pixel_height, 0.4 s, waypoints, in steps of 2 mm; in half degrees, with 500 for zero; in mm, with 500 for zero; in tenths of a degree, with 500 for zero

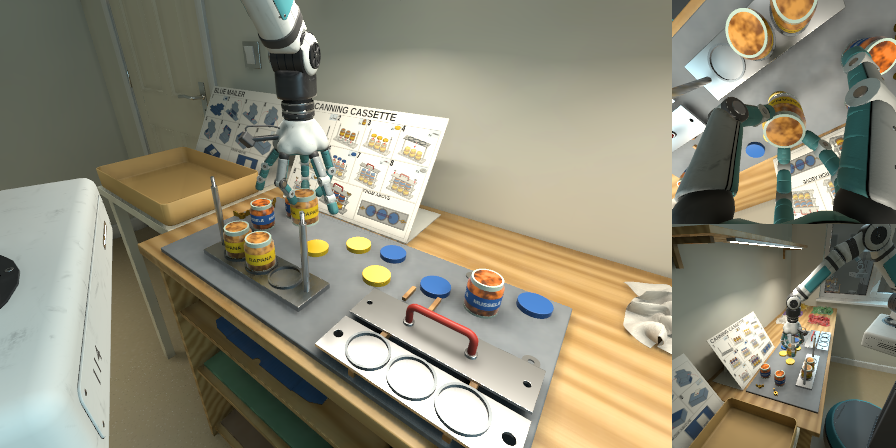R -68 280 642, 1 100 1, 59 -1 81, 46, tips 0 -31 147, 95 -31 142, 18 26 147, -18 25 146, -100 -33 140. Base. Camera 1252, 0 48 88, 100 1 0

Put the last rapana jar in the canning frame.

R284203495499507500485t500506498i498501501m497494498r502497499l504501502
